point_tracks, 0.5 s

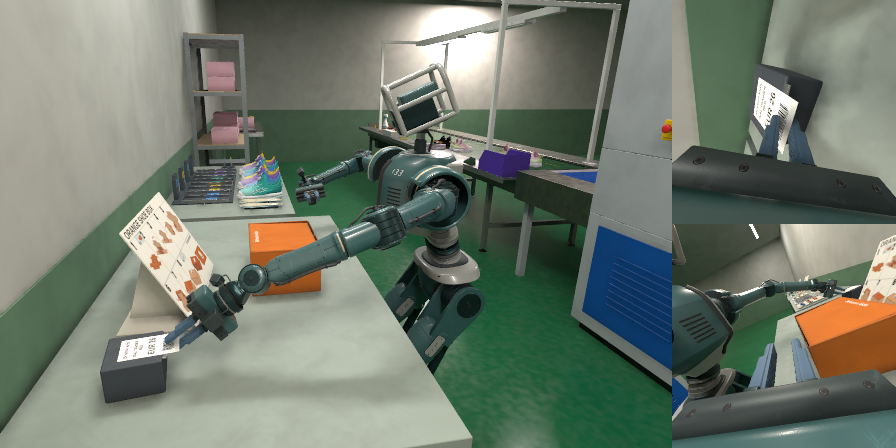R -83 -92 1605, 18 30 -94, -97 21 -12, 22. L -337 245 911, -79 61 -10, 52 75 42, 13. Base. Camera 587, 1 -95 -30
0: (308.4, 190.5, 1.718)
1: (318.0, 196.8, 1.608)
2: (306.8, 199.1, 1.603)
10: (220.6, 304.3, 0.924)
11: (179.1, 345.3, 0.918)
12: (168.3, 335.1, 0.904)
base: (0.000, 0.000, 0.000)

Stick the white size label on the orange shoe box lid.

0: (308.2, 190.5, 1.718)
1: (317.9, 196.9, 1.608)
2: (306.7, 199.2, 1.603)
10: (219.9, 300.3, 0.920)
11: (176.0, 339.4, 0.912)
12: (169.4, 333.1, 0.903)
